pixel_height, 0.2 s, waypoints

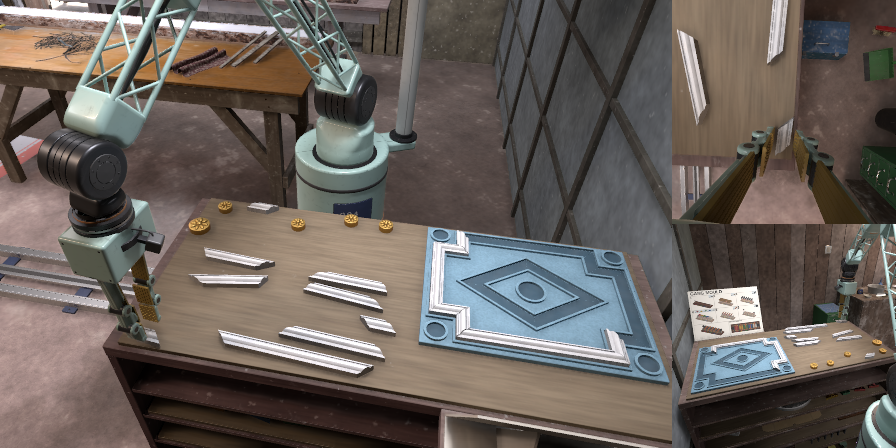R -347 720 588, 0 100 0, -28 0 -96, 34. Base. Camera 786, 1 64 77, 100 -1 0

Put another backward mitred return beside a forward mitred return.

R143323055 B500500500
